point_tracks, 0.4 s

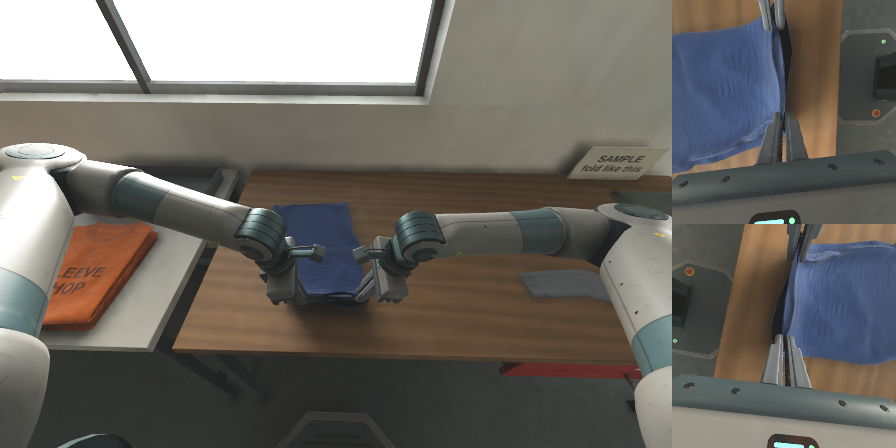R 63 177 620, -31 60 74, -4 -78 62, 5. L -84 181 615, 16 63 76, 9 76 -65, 6. Base. Head 2 46. Camera 1441, 0 -69 -72
0: (381.7, 272.1, 0.531)
1: (360.7, 298.9, 0.612)
2: (359.7, 289.3, 0.627)
10: (286.0, 273.1, 0.524)
11: (301.1, 301.5, 0.606)
12: (301.1, 291.4, 0.623)
base: (0.000, 0.000, 0.000)
head: (0.035, 0.803)

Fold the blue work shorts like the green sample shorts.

0: (382.3, 270.7, 0.529)
1: (360.8, 296.9, 0.611)
2: (360.0, 289.0, 0.624)
10: (285.4, 271.4, 0.522)
11: (300.7, 299.8, 0.605)
12: (300.7, 290.5, 0.620)
head: (0.038, 0.804)
